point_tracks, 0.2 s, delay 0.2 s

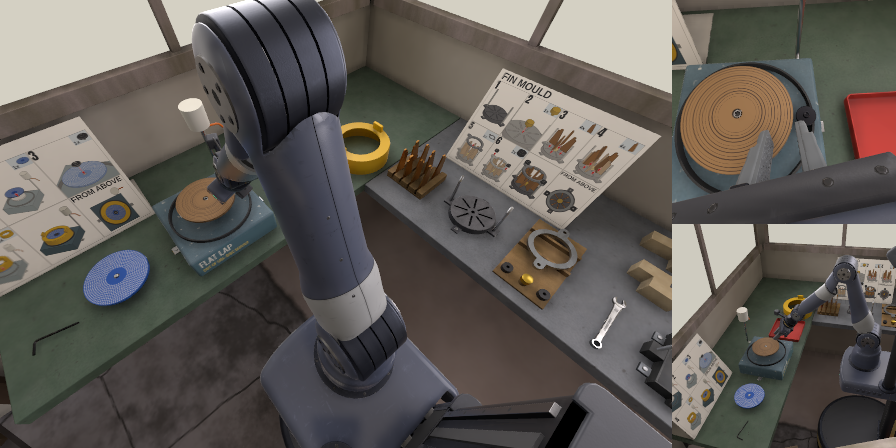R -273 -95 744, -39 6 92, 61 -73 31, 28. Base. Camera 714, 0 -57 -82
0: (232.4, 176.6, 0.634)
1: (222.4, 192.6, 0.736)
2: (236.0, 179.8, 0.751)
base: (0.000, 0.000, 0.000)

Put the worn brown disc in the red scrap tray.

0: (236.8, 193.2, 0.628)
1: (218.3, 194.7, 0.722)
2: (237.2, 188.9, 0.742)
